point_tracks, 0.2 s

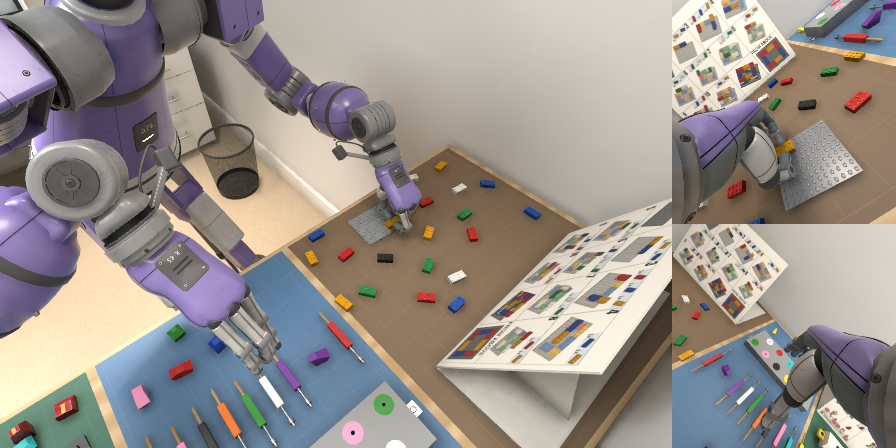R -124 116 478, 4 66 75, 85 37 -37, 96, tips 15 -12 123, 21 106 124, 4 106 125, -13 107 122. L 124 1 863, 4 67 74, -56 -61 57, 4, tips 18 -33 107, 19 -59 108, 6 -44 63, -10 -42 56. Base. Camera 655, -4 -66 -75
0: (201.5, 261.1, 0.389)
1: (194.6, 299.8, 0.500)
2: (268.9, 344.8, 0.457)
3: (0.015, -0.012, 0.123)
4: (0.021, 0.106, 0.124)
5: (0.004, 0.106, 0.125)
6: (-0.013, 0.107, 0.122)
10: (397.2, 181.8, 0.774)
11: (389.3, 220.1, 0.870)
12: (396.5, 227.0, 0.856)
13: (0.018, -0.033, 0.107)
14: (0.019, -0.059, 0.108)
15: (0.006, -0.044, 0.063)
16: (-0.010, -0.042, 0.056)
base: (0.000, 0.000, 0.000)

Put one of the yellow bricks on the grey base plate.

0: (201.5, 261.1, 0.389)
1: (194.6, 299.8, 0.500)
2: (268.9, 344.7, 0.457)
10: (397.1, 183.0, 0.776)
11: (389.1, 221.0, 0.872)
12: (396.5, 228.0, 0.858)
13: (0.018, -0.032, 0.107)
14: (0.019, -0.060, 0.108)
15: (0.006, -0.045, 0.063)
